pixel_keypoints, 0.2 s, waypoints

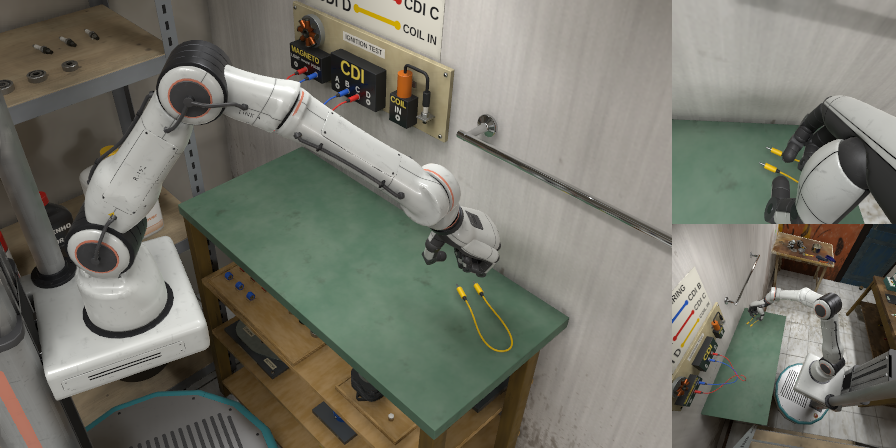R 231 74 1364, -18 59 79, 96 -8 27, 10, tips 25 44 154, 25 90 157, 9 62 105, -14 57 94, -30 56 85. Base. Camera 1049, -2 -78 -63

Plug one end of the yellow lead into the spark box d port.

R642535502619585504630581503t500500500i500500500m500500500r500500499l501500500 B500500500
